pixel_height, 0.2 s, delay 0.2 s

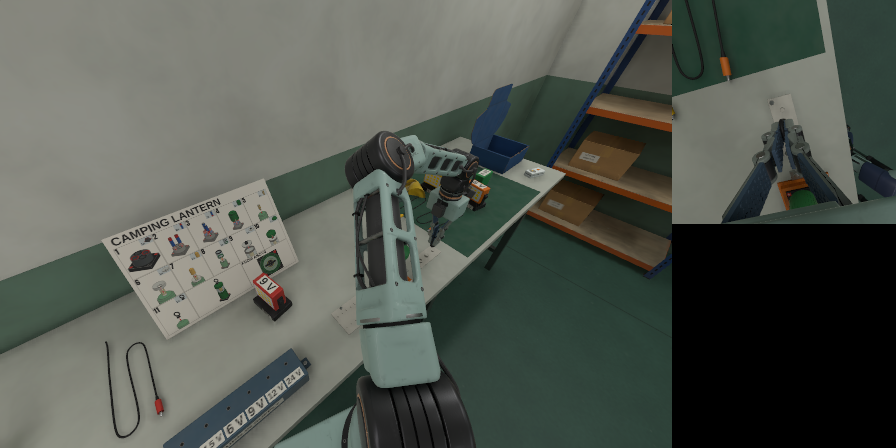R 332 615 618, 1 100 1, 63 0 -78, 4. Base. Camera 691, 0 66 75, 100 0 0

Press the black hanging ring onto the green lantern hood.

R425232142499500500496
